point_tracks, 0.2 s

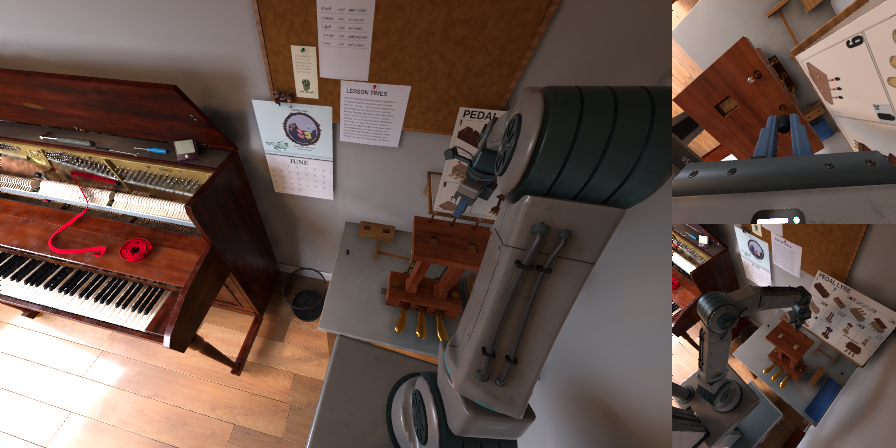R 349 -37 676, 0 65 76, 68 -56 48, 15. Base. Camera 920, 0 -65 -76
0: (478.0, 175.8, 0.585)
1: (456.0, 213.2, 0.667)
2: (461.3, 206.7, 0.684)
base: (0.000, 0.000, 0.000)

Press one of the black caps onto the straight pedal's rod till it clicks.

0: (477.0, 177.8, 0.589)
1: (456.4, 213.4, 0.675)
2: (459.5, 209.5, 0.685)
